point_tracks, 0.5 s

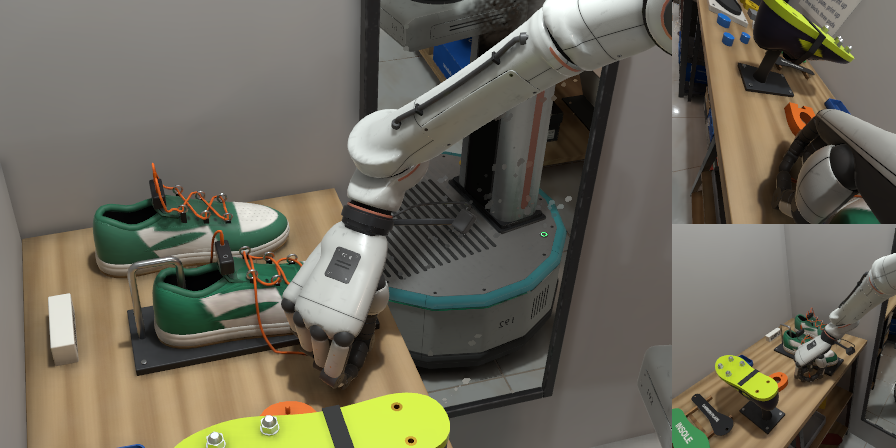R 17 191 1239, 1 78 62, -50 54 -68, 0, tips 24 56 155, 27 74 157, 9 64 89, -15 61 80, -32 60 73. Base. Camera 918, 0 -78 -62
0: (348.8, 303.7, 1.164)
1: (352.3, 367.2, 1.246)
2: (344.7, 377.2, 1.232)
3: (0.024, 0.056, 0.155)
4: (0.027, 0.074, 0.157)
5: (0.009, 0.064, 0.089)
6: (-0.015, 0.061, 0.080)
7: (-0.032, 0.060, 0.073)
base: (0.000, 0.000, 0.000)

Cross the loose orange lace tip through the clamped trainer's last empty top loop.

0: (349.0, 303.9, 1.164)
1: (353.3, 366.2, 1.247)
2: (343.9, 378.5, 1.231)
3: (0.025, 0.049, 0.155)
4: (0.025, 0.088, 0.156)
5: (0.009, 0.062, 0.098)
6: (-0.014, 0.058, 0.086)
7: (-0.031, 0.058, 0.078)
